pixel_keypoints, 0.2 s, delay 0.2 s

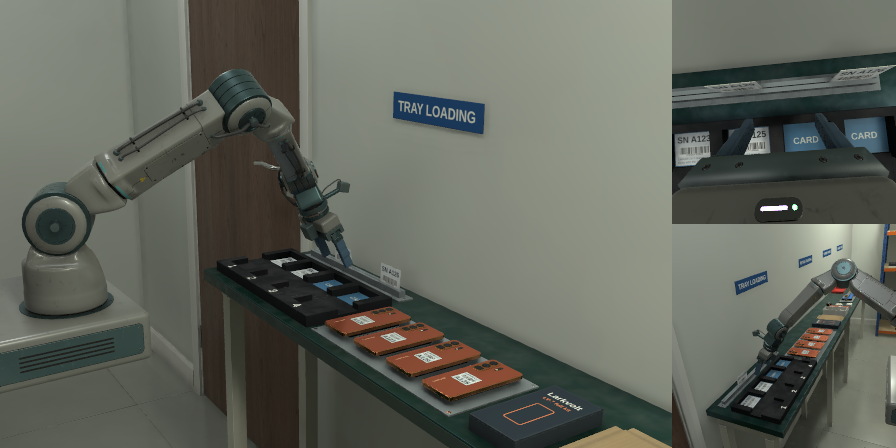R 0 76 1896, 37 82 45, 53 21 -82, 88. Base. Camera 618, 0 -97 -25

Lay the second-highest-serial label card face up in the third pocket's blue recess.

R486502473503542480529559479 B500500500
